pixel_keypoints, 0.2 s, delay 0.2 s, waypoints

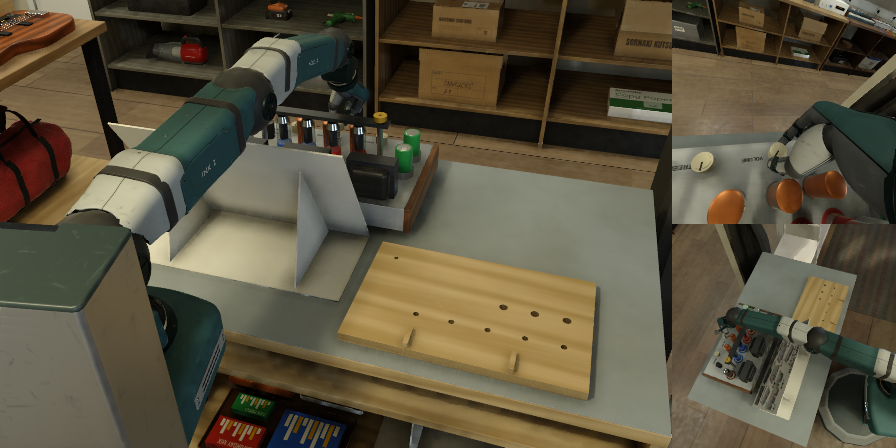R 8 -226 1437, -32 66 67, 79 -21 58, 12, tips 15 28 124, 15 64 125, 7 45 64. Base. Camera 767, -3 -81 -59

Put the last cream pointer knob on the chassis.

R521288507499355509506353505t500507499i501494499m500499500 B500500500
